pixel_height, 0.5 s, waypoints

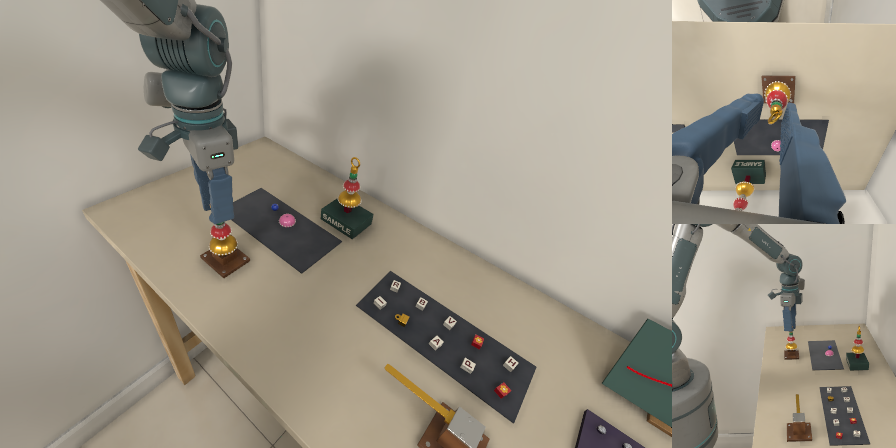R -163 375 448, -1 100 1, -55 -1 83, 27. Camera 503, 7 66 74, 99 -10 0

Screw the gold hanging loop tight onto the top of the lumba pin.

R210206127500385500500
